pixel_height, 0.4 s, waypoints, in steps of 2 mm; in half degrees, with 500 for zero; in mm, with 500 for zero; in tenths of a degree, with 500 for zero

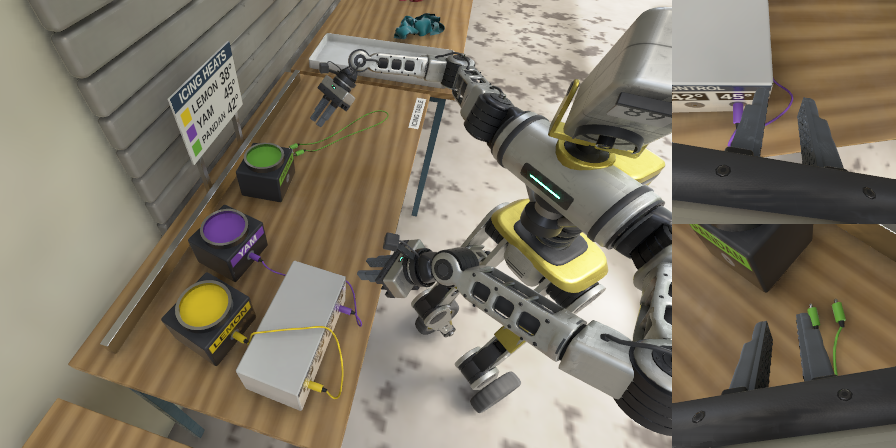R -56 702 997, -60 71 -38, -58 -5 82, 23. L 68 674 435, -62 66 41, 55 0 84, 27. Base. Camera 1662, 0 77 64, 100 0 0

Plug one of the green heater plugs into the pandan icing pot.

R320122458505500504500 L367268494 B500500500
